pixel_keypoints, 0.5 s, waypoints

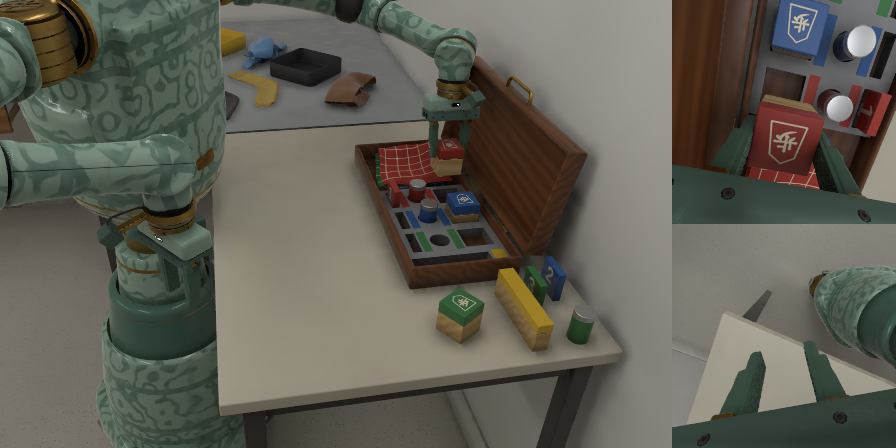R -225 97 907, -2 83 56, -75 -38 54, 40. L 241 -159 1330, 0 90 44, -98 8 -16, 54. Base. Camera 1537, 1 -83 -56

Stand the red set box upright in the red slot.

R336496500 L618341501600423502628420500 B500500500
